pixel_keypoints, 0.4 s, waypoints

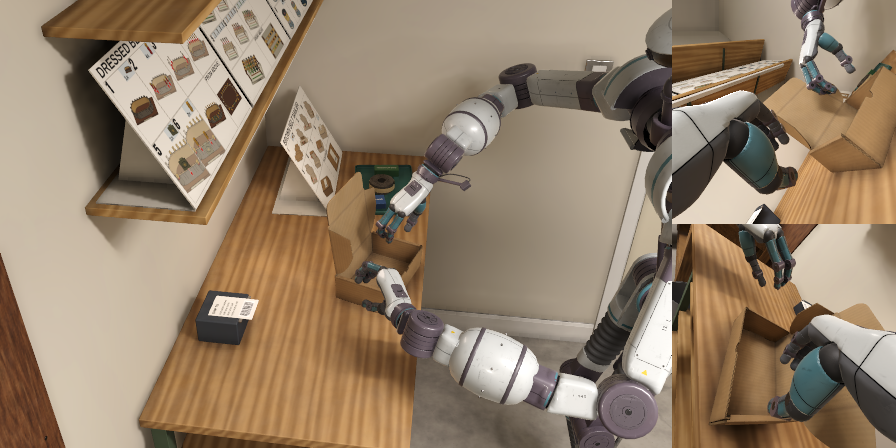R 174 20 2028, -21 72 66, -75 32 -58, 60, tips 22 18 154, 30 98 155, 6 98 155. L 77 169 1827, -55 17 81, 8 99 -15, 40, tips 22 -28 153, 29 -88 154, 6 -88 154. Base. Camera 2149, 0 -82 -57

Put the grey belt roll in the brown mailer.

R566437536571480533545489538t500500500i500500500m500500500 L560594500527617496529587499t500500500m500500500 B500500500
